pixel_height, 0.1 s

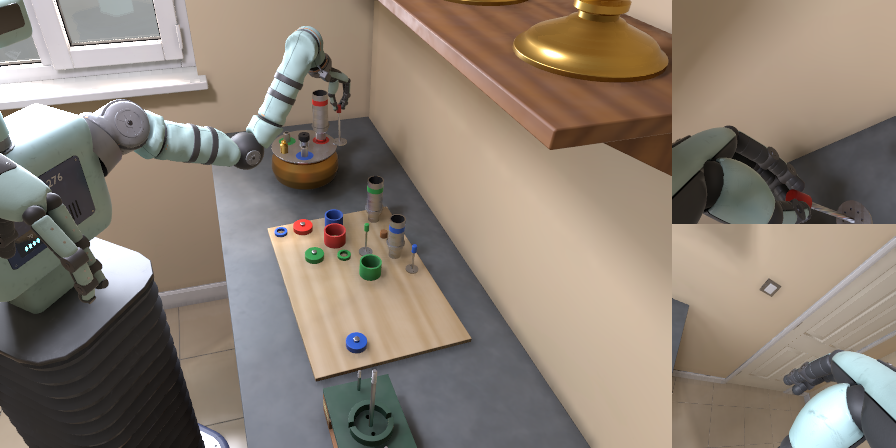R -236 288 312, 0 100 0, 91 0 -42, 81, tips 13 -10 103, 18 89 104, 3 90 105. L 7 599 1269, 0 100 -1, -75 0 -66, 6, tips 13 -29 105, 20 -48 106, 6 -48 105. Base. Camera 920, 0 62 79, 100 0 0

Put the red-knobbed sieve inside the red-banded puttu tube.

R047264632500500500500 L333087351501485500494t500494499i500502500m500502500 B500500500
